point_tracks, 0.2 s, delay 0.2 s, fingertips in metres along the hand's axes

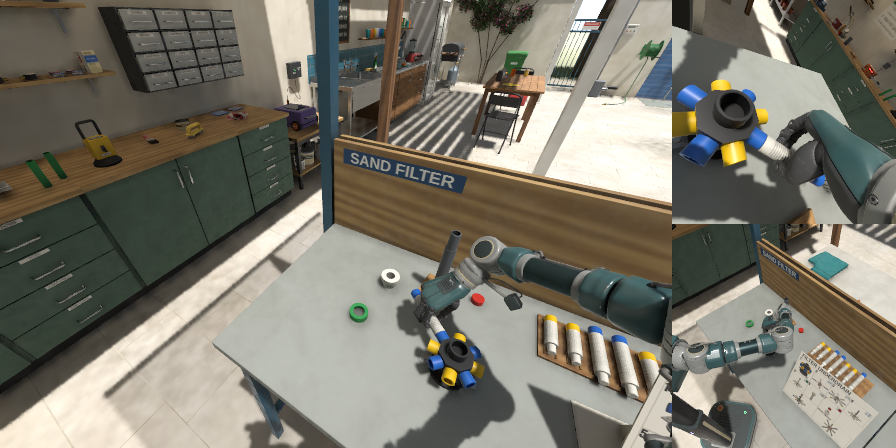R 250 247 684, 0 78 63, -97 14 -18, 22, tips 15 29 124, 24 65 125, 6 65 125, -10 43 56, -22 42 51. Base. Camera 684, 0 -79 -61
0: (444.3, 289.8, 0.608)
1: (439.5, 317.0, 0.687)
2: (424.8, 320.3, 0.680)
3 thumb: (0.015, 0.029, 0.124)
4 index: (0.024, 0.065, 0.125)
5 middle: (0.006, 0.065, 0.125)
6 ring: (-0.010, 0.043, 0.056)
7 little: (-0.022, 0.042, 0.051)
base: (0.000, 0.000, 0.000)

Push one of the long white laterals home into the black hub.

0: (445.0, 290.9, 0.607)
1: (437.5, 318.7, 0.685)
2: (428.0, 320.9, 0.680)
3 thumb: (0.017, 0.050, 0.117)
4 index: (0.022, 0.055, 0.122)
5 middle: (0.006, 0.055, 0.121)
